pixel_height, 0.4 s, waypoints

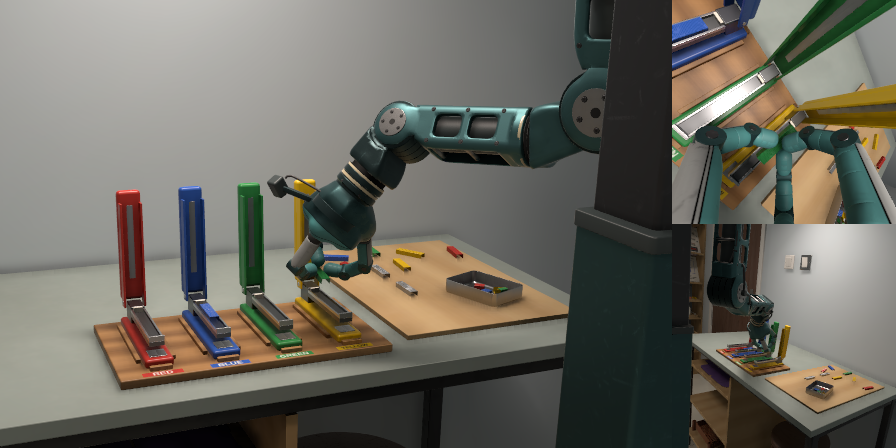R -15 384 1228, -26 82 51, 67 -23 71, 9, tips 0 -16 137, 6 3 135, -13 7 137. Base. Camera 473, 1 25 97, 100 -3 0

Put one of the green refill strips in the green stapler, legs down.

R269289066485501496497t500501499i500501500m503498498 B500500500
